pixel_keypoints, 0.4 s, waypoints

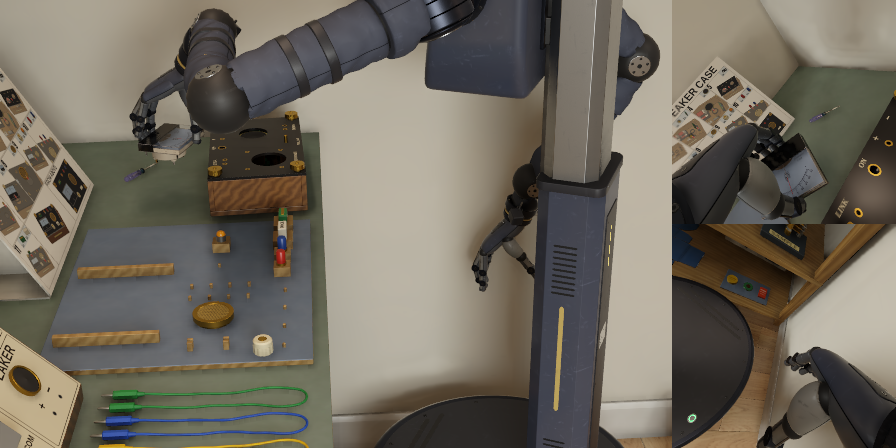R 357 115 2305, 35 89 31, -88 19 44, 96, tips 15 -12 123, 21 106 124, 4 106 125, -13 107 122, -28 104 102. L -283 -157 1951, 4 90 43, 94 12 -33, 74, tips 16 -4 125, 21 -92 126, 4 -93 125, -13 -93 122, -27 -91 109. Base. Camera 1658, -4 -90 -44

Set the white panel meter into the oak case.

R653505500t500500500i500500500r500500500 L344259499365366494337350505t500471498i500514500m501510499r500504500l500499500 B500500500
